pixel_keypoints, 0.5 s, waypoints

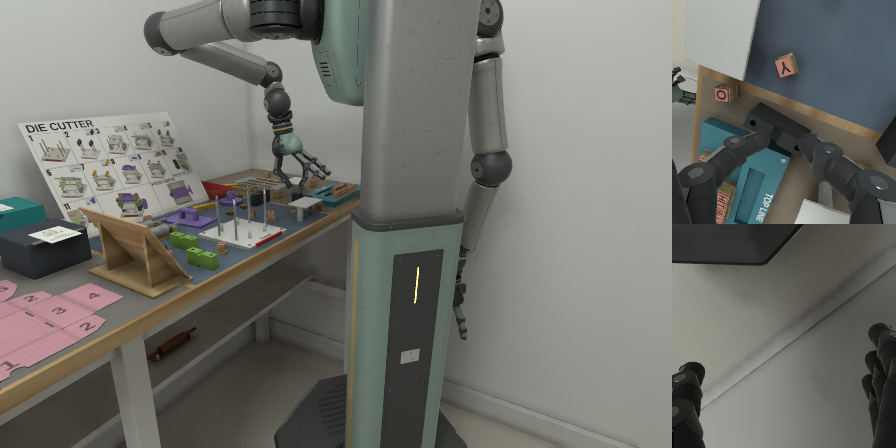R 375 329 1394, 3 93 36, -42 -32 85, 126, tips 0 -75 145, 23 74 147, 0 74 147, -23 74 147. L -124 -127 1261, 19 94 28, -94 9 32, 23, tips 0 21 145, 23 -99 132, 0 -20 147, -23 -102 129. Base. Camera 1207, 2 -94 -34

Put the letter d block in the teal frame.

R613598500t500500500i500500500m500500500r500500500 L402389415406454418424449423t500500500i500496496m500501500r500500500 B500500500
